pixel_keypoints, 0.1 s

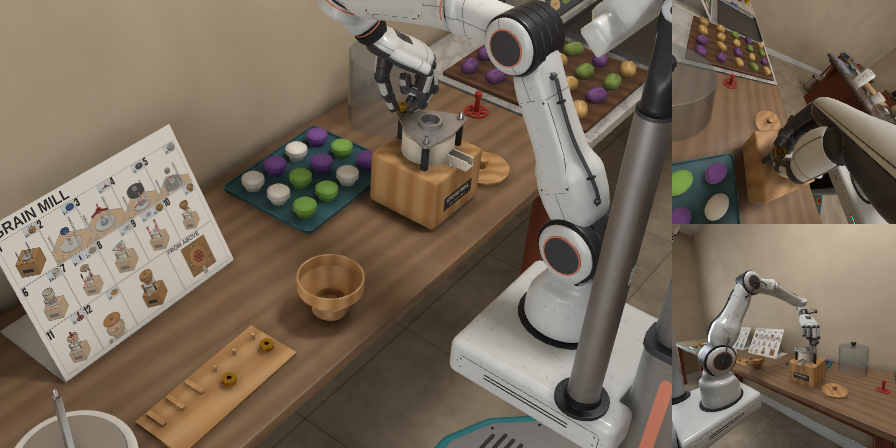R 137 -251 1984, -2 77 63, 98 -11 17, 15, tips 21 49 176, 34 86 178, 8 84 177, -14 58 86, -30 57 77. Base. Camera 1275, 1 -78 -63

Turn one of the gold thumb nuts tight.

R569241501560317502570318499t503515495i499491497m500493497r500501499l500500499 B500500500
